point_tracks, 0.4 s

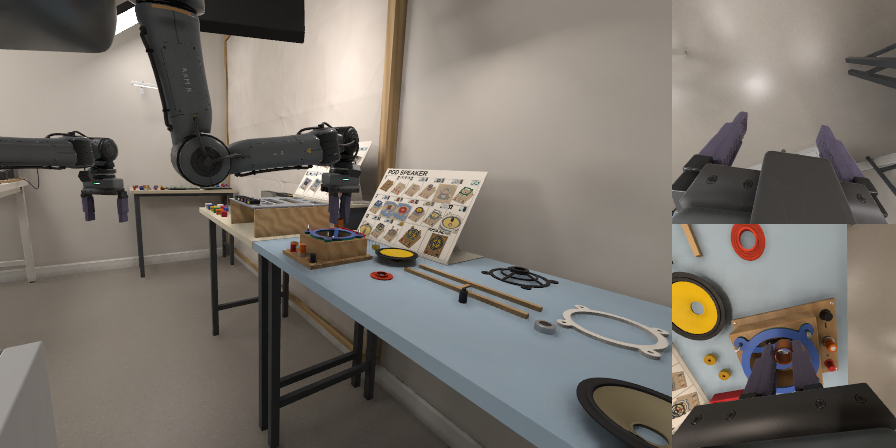R 8 -14 838, -4 98 18, -84 6 -54, 23. L -720 -21 958, -4 98 18, 100 4 0, 94. Camera 1055, 4 -98 -18
0: (340.0, 173.5, 0.816)
1: (344.4, 217.4, 0.849)
2: (331.2, 218.1, 0.826)
10: (102.2, 177.9, 0.937)
11: (123.8, 217.2, 0.958)
12: (87.6, 215.6, 0.958)

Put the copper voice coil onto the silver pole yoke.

0: (335.1, 179.5, 0.868)
1: (336.2, 220.8, 0.895)
2: (330.1, 221.2, 0.884)
10: (102.1, 177.9, 0.936)
11: (123.8, 217.3, 0.958)
12: (87.6, 215.7, 0.958)
